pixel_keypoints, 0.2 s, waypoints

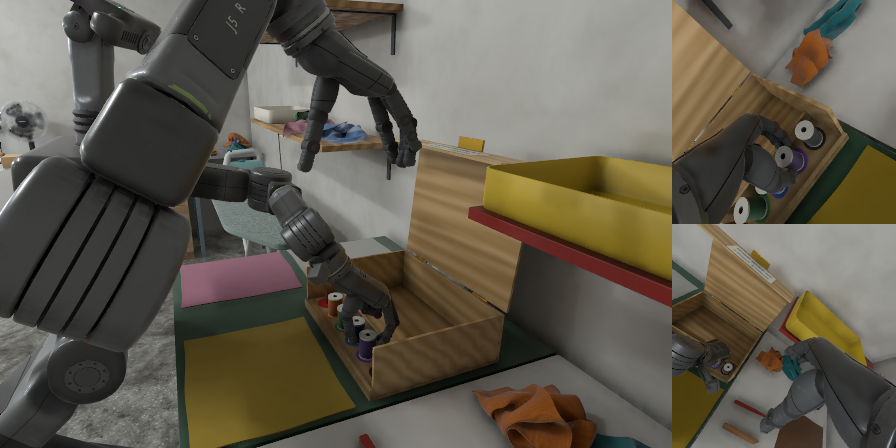R 20 -78 493, 0 95 32, 93 -12 35, 96, tips 15 -12 123, 21 106 124, 4 106 125, -13 107 122, -28 104 102. L 58 206 753, 0 95 32, -100 1 -3, 33, tips 14 -21 125, 24 -69 125, 7 -70 125, -10 -43 57, -22 -41 51. Base. Camera 492, -1 -95 -32

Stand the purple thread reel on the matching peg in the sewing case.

R517237500 L533579500516669500548668500t501500500i500498500m500498500r500502505l501502505 B500500500
